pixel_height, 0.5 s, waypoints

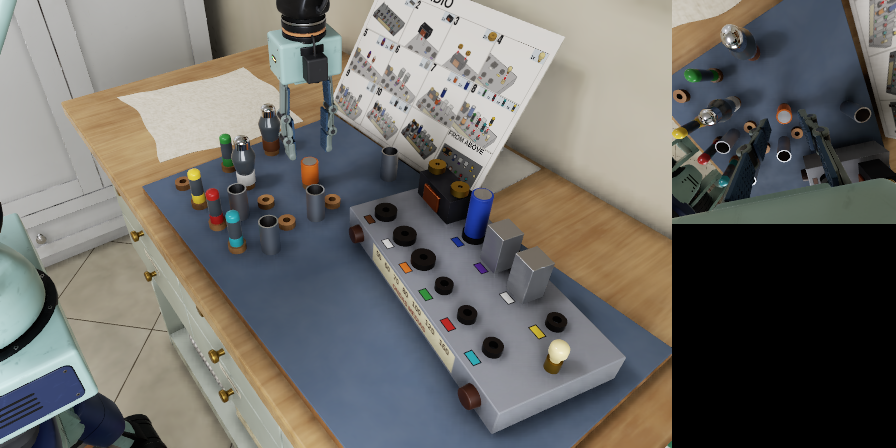R -46 491 770, 0 100 0, 92 0 40, 50. Base. Camera 600, 0 66 75, 100 0 0

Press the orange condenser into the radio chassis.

R308159073501500500500 B500500500
